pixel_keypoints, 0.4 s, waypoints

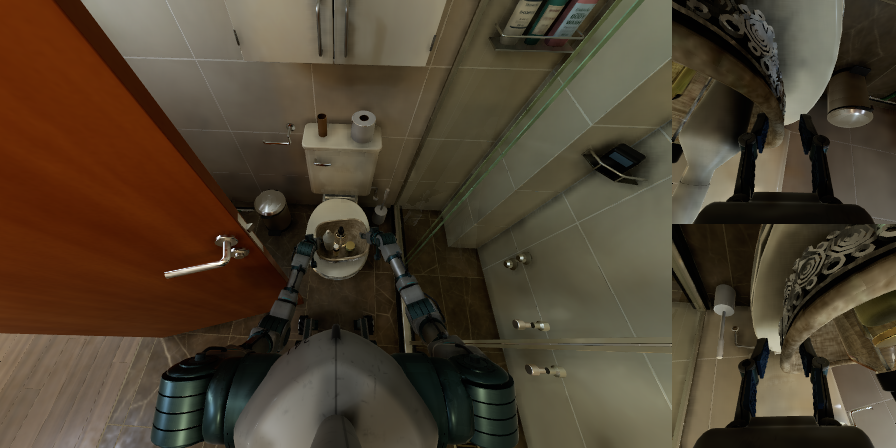R 154 52 1139, -25 -9 97, -96 15 -23, 40. L -106 79 1123, 8 -13 99, -99 13 10, 40. Base. Head 0 62. Camera 1540, 0 -47 -88

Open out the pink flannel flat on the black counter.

R543515442537508448527511447 L471527441470520447483518447 E500500
